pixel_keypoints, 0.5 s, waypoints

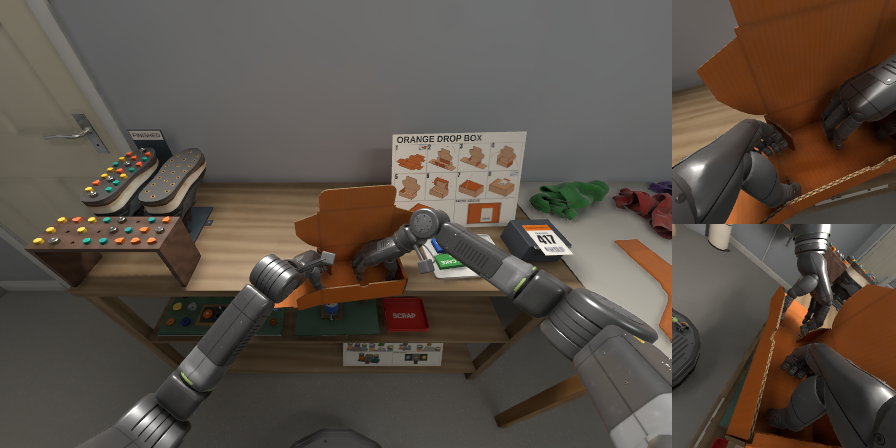R 105 145 707, 0 72 69, -100 -5 6, 60, tips 15 10 125, 21 85 125, 4 84 125, -13 85 121, -27 87 109. L -32 146 685, 42 62 66, 13 68 -72, 55, tips 15 -11 124, 21 -80 125, 4 -82 125, -13 -83 121, -28 -85 109. Base. Head 0 42. Camera 1409, 0 -73 -69

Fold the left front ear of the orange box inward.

R541539511553584508522581510t500499500i500502501m500504502r500500500l500500500 L428555473456613470456572481t500500500i500498500m500500500r500500500l500501500 B500500500
